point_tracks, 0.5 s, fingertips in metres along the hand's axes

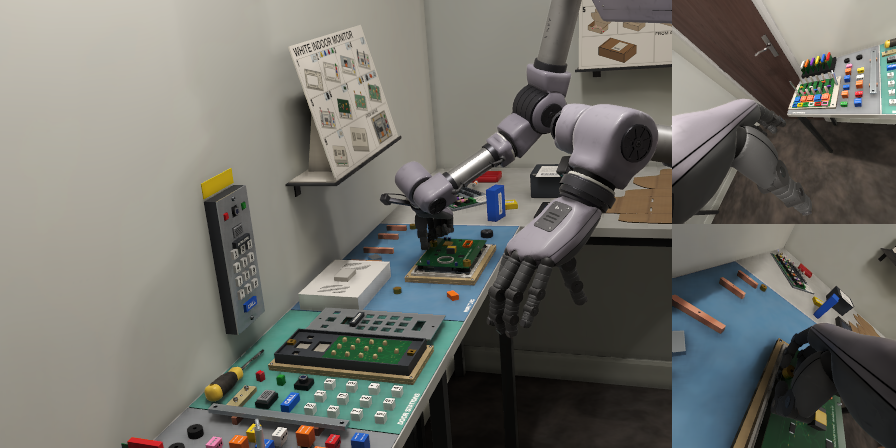R 230 57 1963, 10 95 30, 44 -31 84, 10, tips 16 29 108, 22 63 109, 5 44 74, -11 40 66, -27 38 59. L 249 102 987, 11 95 30, 93 -21 32, 96, tips 15 12 123, 26 -105 124, 5 -106 125, -16 -106 122, -40 -102 103. Base. Camera 706, -11 -95 -30
0: (426.2, 199.1, 1.927)
1: (427.5, 248.4, 1.950)
2: (431.7, 244.3, 1.975)
3 thumb: (0.016, 0.029, 0.108)
4 index: (0.022, 0.063, 0.109)
5 middle: (0.005, 0.044, 0.074)
6 ring: (-0.011, 0.040, 0.066)
7 little: (-0.027, 0.038, 0.059)
10: (534.8, 213.3, 0.951)
11: (577.7, 295.3, 1.005)
12: (497.4, 318.2, 0.969)
13 thumb: (0.015, 0.012, 0.123)
14 index: (0.026, -0.105, 0.124)
15 middle: (0.005, -0.106, 0.125)
16 ring: (-0.016, -0.106, 0.122)
17 little: (-0.040, -0.102, 0.103)
base: (0.000, 0.000, 0.000)

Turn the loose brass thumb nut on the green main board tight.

0: (431.2, 197.8, 1.941)
1: (432.7, 246.9, 1.964)
2: (437.0, 242.7, 1.990)
3 thumb: (0.016, 0.028, 0.108)
4 index: (0.022, 0.065, 0.110)
10: (536.3, 213.6, 0.950)
11: (579.3, 295.5, 1.005)
12: (499.1, 318.6, 0.968)
